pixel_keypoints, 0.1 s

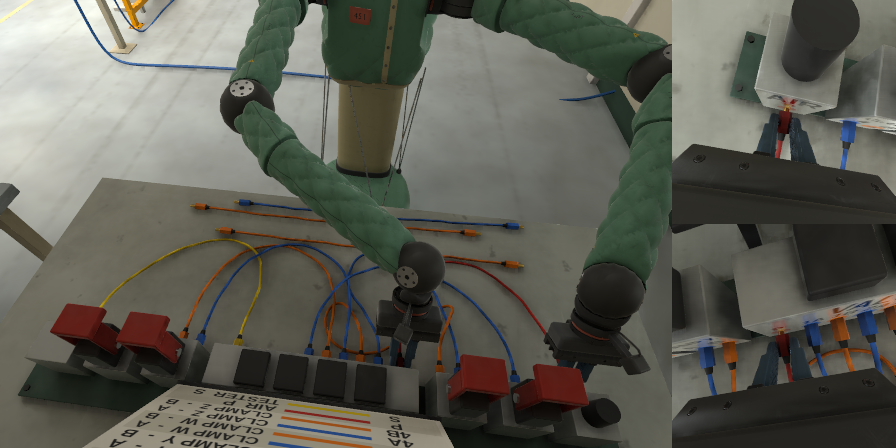R 123 262 689, -7 91 41, -99 -11 7, 17. L 430 297 668, -7 91 41, -99 -10 7, 17. Base. Camera 764, 1 -59 -81

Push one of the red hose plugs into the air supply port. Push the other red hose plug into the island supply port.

R572631496567708496557706494 L752666495724741493736743494 B500500500
